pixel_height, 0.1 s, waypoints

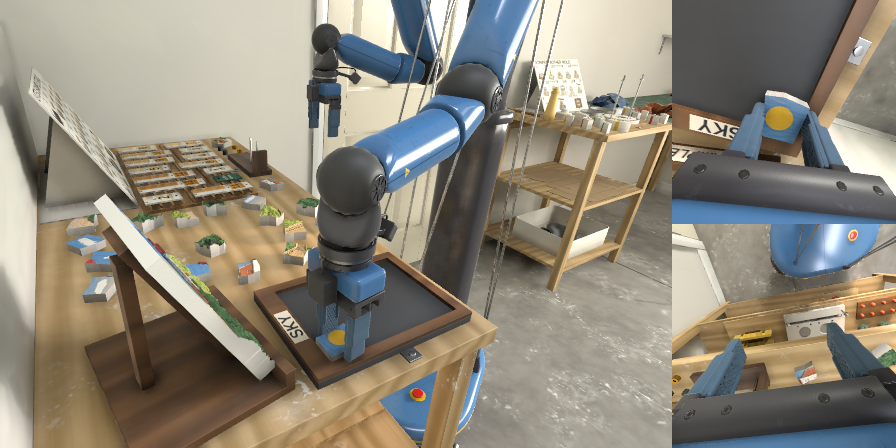R -23 275 1153, 0 100 0, 53 0 -85, 94. L 25 384 436, 0 100 0, 64 0 -77, 44. Base. Camera 416, 2 44 90, 100 -5 0

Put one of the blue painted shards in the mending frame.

R322127142500499499500 L340335034499499501507 B500500500
